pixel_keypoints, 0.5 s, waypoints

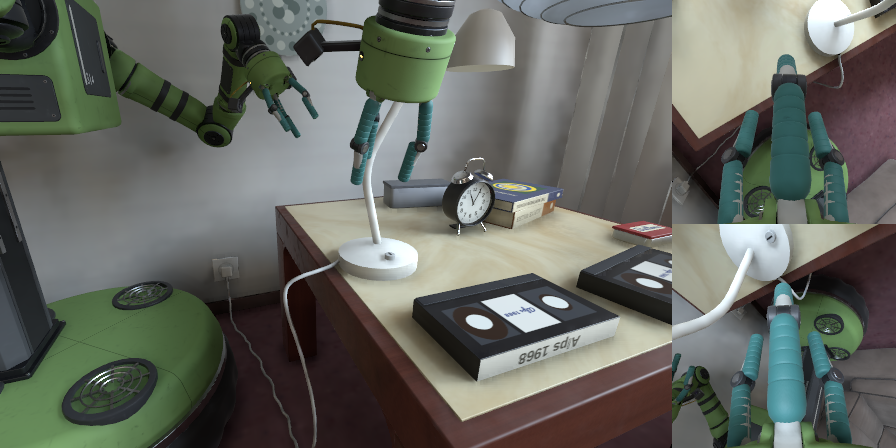R 48 -70 395, -12 73 67, 26 68 -69, 55. L -77 -204 683, 53 85 -5, 25 -21 -94, 61. Camera 690, 0 -95 -32

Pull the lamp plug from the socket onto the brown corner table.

R566249500 L432345657471394723456413678
